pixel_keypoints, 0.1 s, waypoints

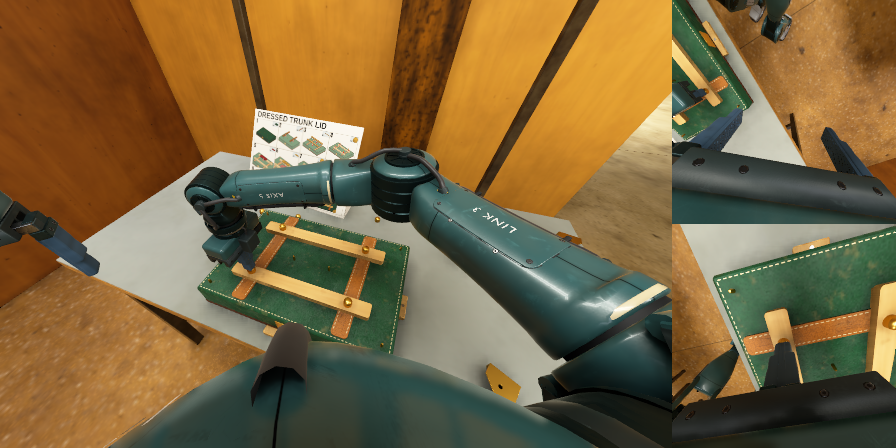R -201 92 516, 1 71 71, 34 -67 66, 0. L -375 74 270, 0 70 71, -87 35 -35, 110. Base. Head -10 45. Camera 547, 0 -71 -71

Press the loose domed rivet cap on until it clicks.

R398512524412568521417559520 L097479502 B500500500 E503495
